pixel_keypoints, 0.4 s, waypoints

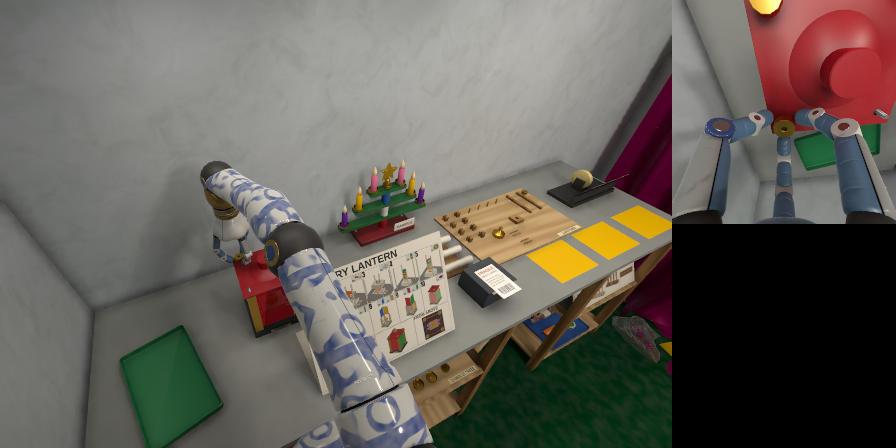R -266 88 907, 0 77 64, -21 63 -75, 30, tips 0 -23 147, 20 12 147, -20 11 147. Base. Camera 857, 0 -76 -65

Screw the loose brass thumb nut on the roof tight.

R394496500403541491402552510t500509500i493496500m503498500 B500500500
